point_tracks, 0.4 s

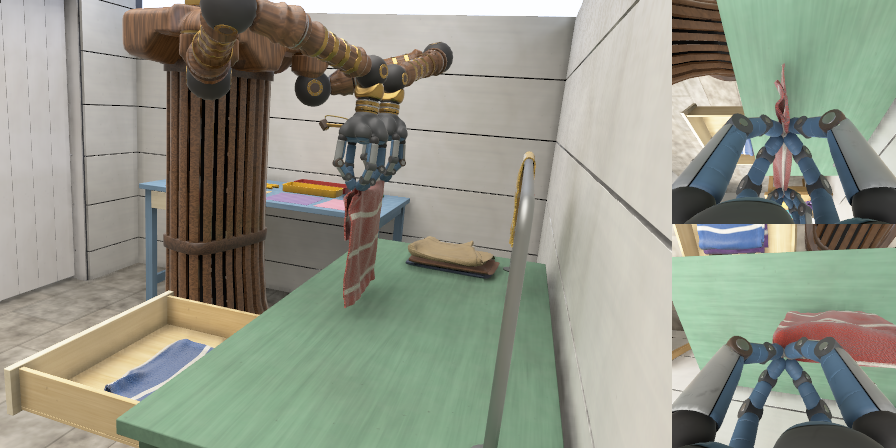R 54 -98 1332, -12 99 6, 89 9 45, 10, tips 0 -15 175, 15 0 175, -1 15 174, -10 1 173. L 129 -139 1541, -13 99 5, 89 9 45, 14, tips 0 19 175, 14 -2 173, 0 -15 175, -12 1 173. Base. Camera 1343, 7 -97 -22
0: (362.4, 136.4, 1.325)
1: (351.0, 183.4, 1.326)
2: (361.5, 184.8, 1.339)
3: (0.000, -0.015, 0.175)
4: (0.015, 0.000, 0.175)
5: (-0.001, 0.015, 0.174)
6: (-0.010, 0.001, 0.173)
10: (384.8, 134.0, 1.535)
11: (384.4, 176.0, 1.549)
12: (374.3, 174.4, 1.534)
13: (0.000, 0.019, 0.175)
14: (0.014, -0.002, 0.173)
15: (0.000, -0.015, 0.175)
16: (-0.012, 0.001, 0.173)
base: (0.000, 0.000, 0.000)

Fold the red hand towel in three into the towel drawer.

0: (362.8, 136.7, 1.325)
1: (353.1, 183.9, 1.328)
2: (360.2, 184.9, 1.337)
3: (0.000, -0.012, 0.173)
4: (0.009, 0.000, 0.171)
5: (0.000, 0.010, 0.172)
6: (-0.007, 0.000, 0.171)
10: (385.0, 134.1, 1.536)
11: (382.5, 175.7, 1.547)
12: (376.6, 174.8, 1.538)
13: (0.000, 0.016, 0.174)
14: (0.010, 0.000, 0.171)
15: (0.000, -0.008, 0.171)
16: (-0.009, 0.000, 0.171)
base: (0.000, 0.000, -0.014)
